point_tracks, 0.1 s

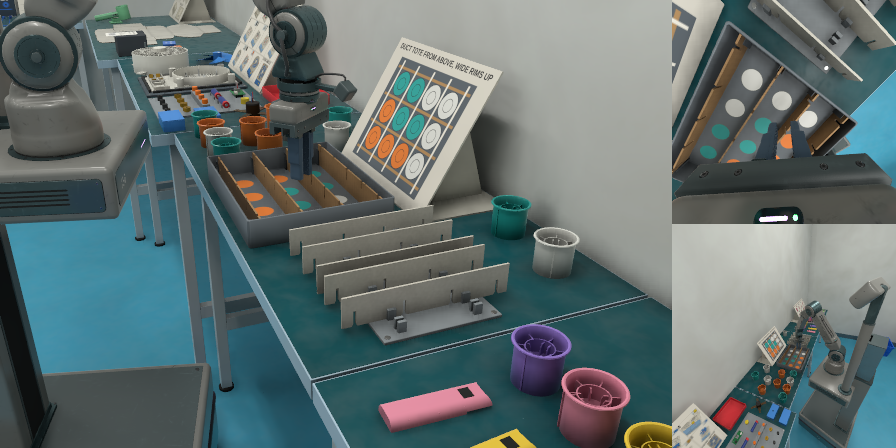R -58 -90 1084, 0 90 43, -47 38 -80, 18. Base. Camera 1236, -1 -90 -43
0: (298.6, 97.5, 1.033)
1: (306.0, 165.1, 1.099)
2: (294.4, 172.2, 1.069)
base: (0.000, 0.000, 0.000)

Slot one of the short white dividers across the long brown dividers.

0: (305.3, 100.1, 1.017)
1: (311.0, 168.3, 1.084)
2: (302.8, 176.2, 1.052)
